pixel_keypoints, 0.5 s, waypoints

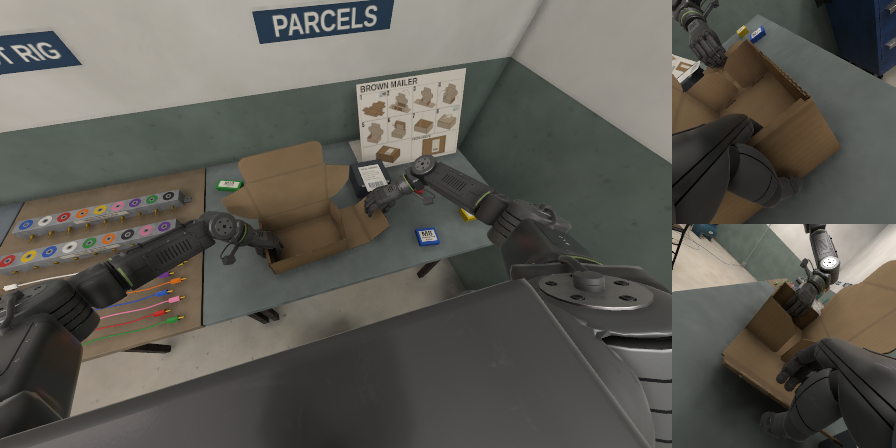R 134 -36 744, -23 56 79, -94 9 -34, 32, tips 13 17 104, 17 62 105, 4 62 105, -10 62 102, -24 64 92. L -200 98 695, -4 62 78, -94 24 -24, 7, tips 13 -29 104, 17 -49 103, 3 -51 104, -10 -50 101, -24 -50 92. Base. Head -16 58. Camera 662, 0 -52 -85

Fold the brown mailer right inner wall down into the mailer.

R554445502544482498534483505t500509500i500493500m500491500r500491500l501492500 L428513511433549509439546505t501491497i500502500m500500500r500499500l500500500 B500500500
